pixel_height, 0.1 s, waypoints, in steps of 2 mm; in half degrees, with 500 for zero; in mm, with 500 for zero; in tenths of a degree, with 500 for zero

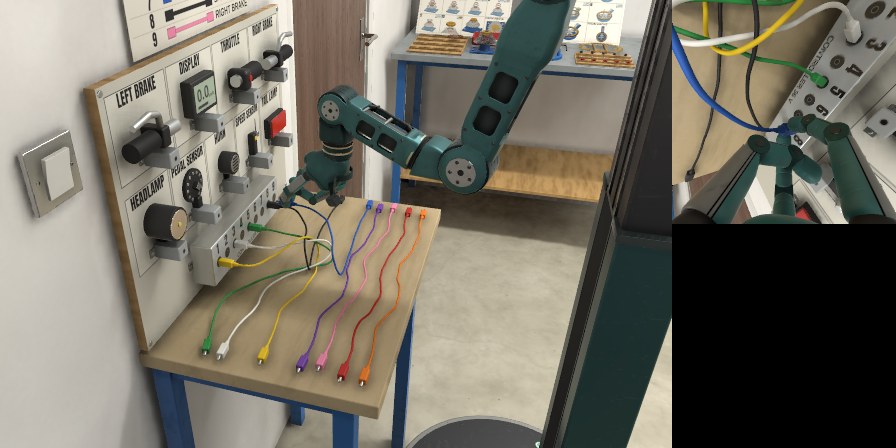R -93 583 1112, -64 74 18, -71 -67 21, 21, tips 0 29 105, 12 7 151, -12 7 151. Base. Camera 1511, 0 50 87, 100 0 0

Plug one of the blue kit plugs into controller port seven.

R284211451500501498485t500500500i487492492m513493493 B500500500
